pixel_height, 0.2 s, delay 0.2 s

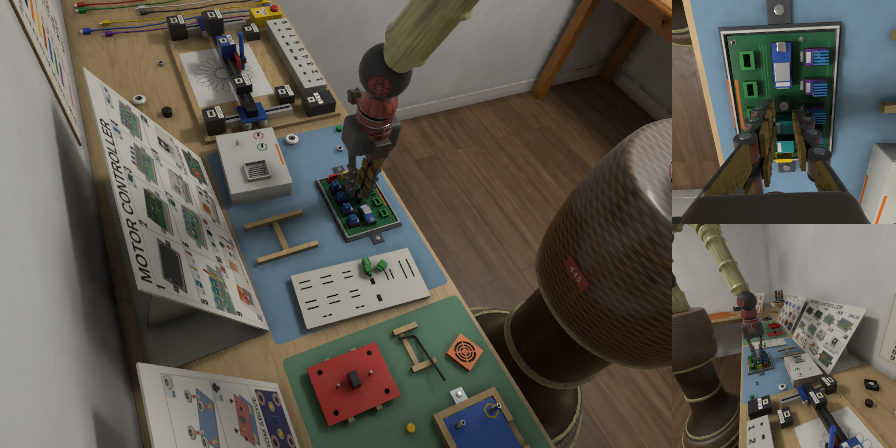R 117 712 607, -1 100 1, -92 -1 -39, 18. Base. Camera 755, 8 81 58, 99 -10 0

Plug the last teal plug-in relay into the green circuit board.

R359191027500500499492 B500500500
